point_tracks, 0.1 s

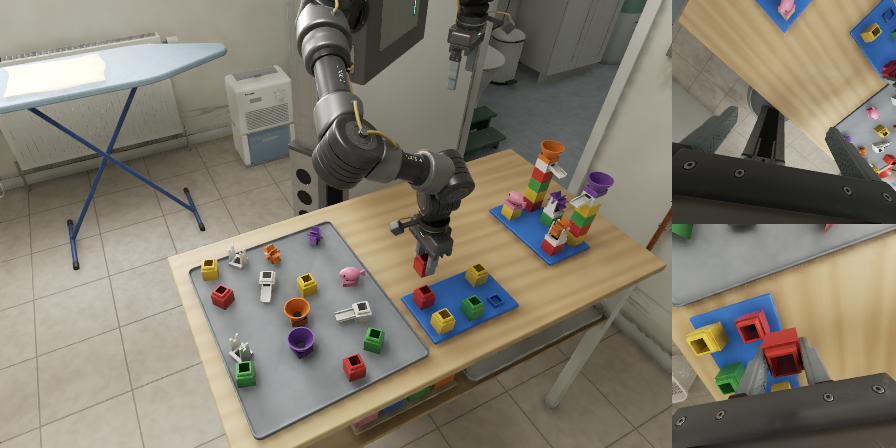R 213 95 1157, -1 73 68, -40 -63 67, 37. L 312 -373 1206, 0 73 68, -53 57 -62, 110. Base. Camera 953, 1 -74 -68
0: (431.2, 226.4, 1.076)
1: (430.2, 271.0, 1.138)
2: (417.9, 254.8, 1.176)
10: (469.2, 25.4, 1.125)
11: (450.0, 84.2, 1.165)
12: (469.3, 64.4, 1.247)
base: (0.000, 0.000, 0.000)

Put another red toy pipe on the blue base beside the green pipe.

0: (459.9, 230.9, 1.064)
1: (456.7, 274.5, 1.129)
2: (444.9, 260.5, 1.162)
10: (469.3, 25.4, 1.125)
11: (450.0, 84.2, 1.166)
12: (469.3, 64.4, 1.247)
